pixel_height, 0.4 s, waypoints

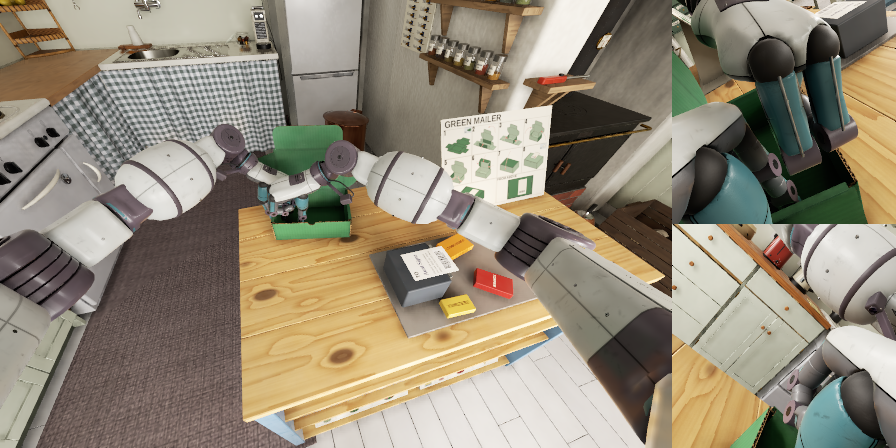R -161 492 517, -37 92 9, -91 -34 -23, 32, tips 22 -7 153, 28 42 93, 8 49 81. L -160 526 566, 7 99 -13, -99 5 -10, 15, tips 20 -22 153, 31 -56 153, 6 -59 154. Base. Head -13 45. Camera 572, 0 71 70, 100 0 0

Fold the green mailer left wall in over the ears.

R279216080500500500502t500500500i501505493m500500500 L284214044500501500485t501467492i497514493m500507496 B500500500
